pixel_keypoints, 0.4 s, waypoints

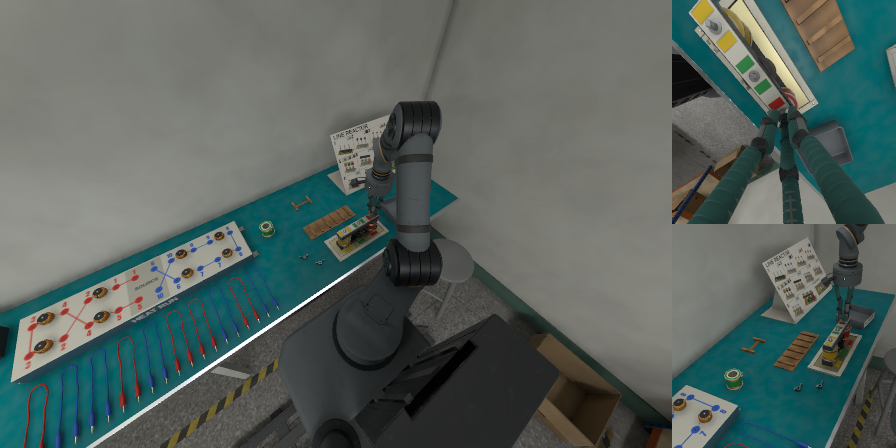R 154 -51 933, 0 61 79, -67 -59 45, 16. Camera 828, 0 -61 -79

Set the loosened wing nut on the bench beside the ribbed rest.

R540448495538479505533479487
